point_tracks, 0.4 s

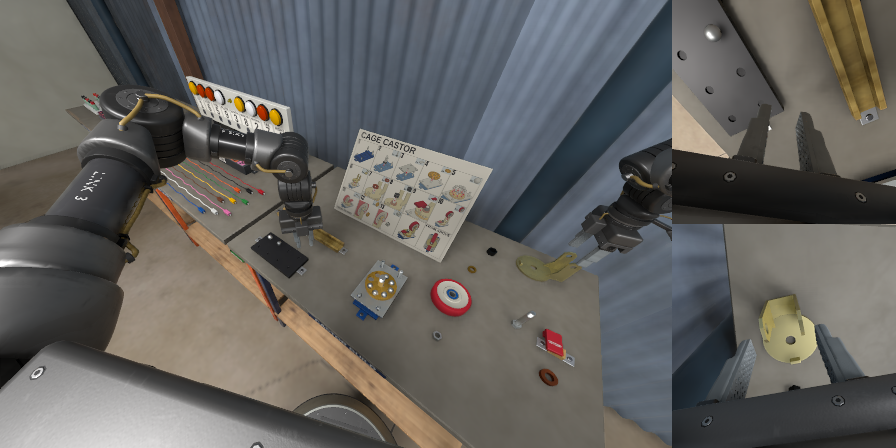R 656 76 602, 0 70 72, -38 67 -64, 60. L -94 55 677, 0 70 72, 98 -14 13, 27. Base. Camera 595, 0 -70 -72
0: (619.5, 219.9, 0.516)
1: (574.3, 240.8, 0.628)
2: (583.9, 263.1, 0.577)
10: (299.2, 212.1, 0.591)
11: (311.5, 240.1, 0.680)
12: (296.1, 242.3, 0.674)
base: (0.000, 0.000, 0.000)

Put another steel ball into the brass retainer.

0: (619.6, 220.0, 0.516)
1: (574.3, 240.8, 0.628)
2: (584.0, 263.1, 0.577)
10: (271.0, 206.6, 0.622)
11: (286.1, 233.9, 0.711)
12: (271.2, 236.2, 0.704)
